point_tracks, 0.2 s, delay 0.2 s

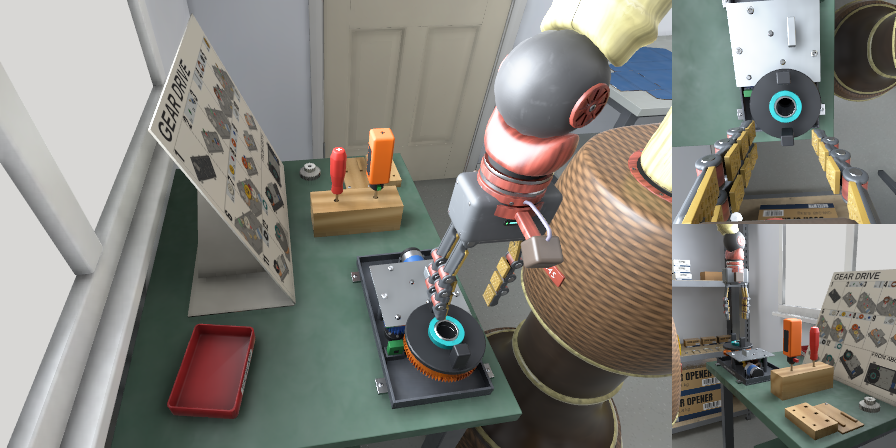R 167 90 517, -2 73 69, 99 -7 11, 61. Base. Camera 617, 2 -73 -69
0: (492.3, 225.4, 0.434)
1: (434.9, 296.2, 0.512)
2: (495.2, 290.5, 0.521)
base: (0.000, 0.000, 0.000)

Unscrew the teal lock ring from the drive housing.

0: (483.7, 236.8, 0.460)
1: (430.3, 302.6, 0.538)
2: (487.9, 297.0, 0.547)
